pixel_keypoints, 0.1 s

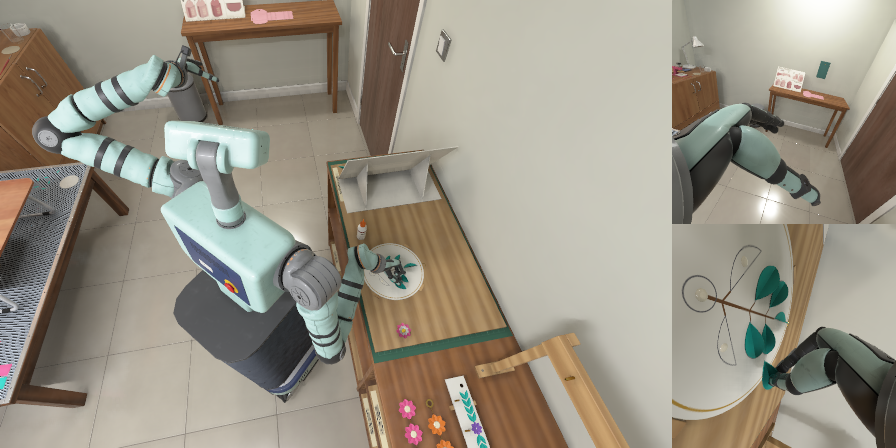R 225 202 1086, 48 84 25, 73 -54 42, 0, tips 13 33 105, 15 42 105, 5 37 56. L -386 -455 925, 60 -14 79, 67 63 -40, 81, tips 13 10 103, 18 -89 104, 3 -89 105. Base. Camera 1065, 1 -55 -83

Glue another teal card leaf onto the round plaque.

R540535508550579514554574513t501505498i501494498m500500500 L330256500 B500500500
